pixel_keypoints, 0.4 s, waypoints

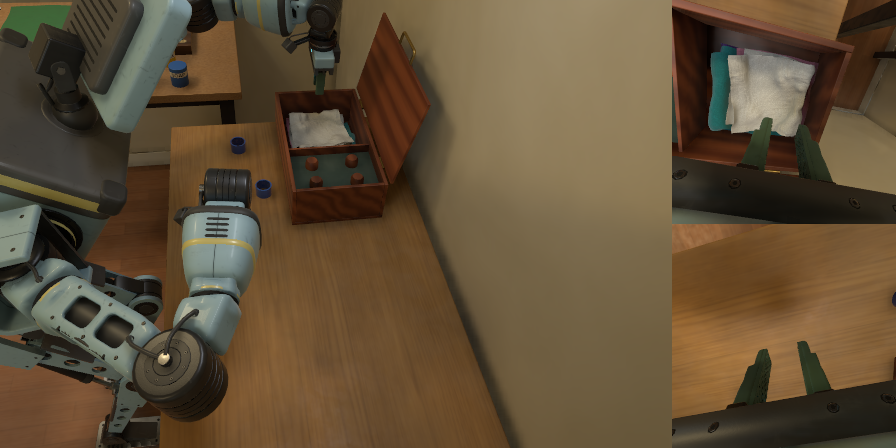R -190 83 1008, -7 67 74, -17 -74 65, 32. L -45 -358 1357, -9 60 80, -16 -80 58, 28. Base. Camera 959, 7 -66 -74

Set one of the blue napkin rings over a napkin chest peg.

R396501500 L482218474478275474480292472 B500500500
